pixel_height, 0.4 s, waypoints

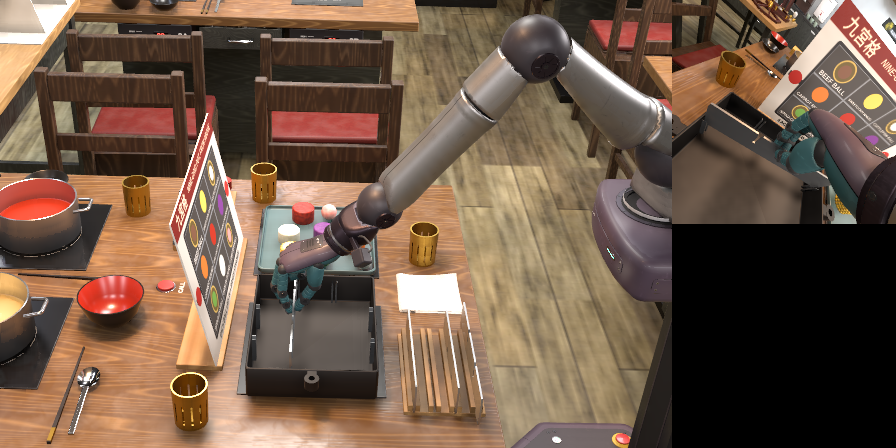R -44 960 1253, -13 99 -1, -99 -13 -2, 0, tips 15 40 124, 24 54 125, 7 53 125, -10 43 56, -22 42 51. Base. Camera 1060, 2 54 84, 100 -3 0

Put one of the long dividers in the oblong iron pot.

R293317068t502512496i499495498m499492496r500500500l500500500
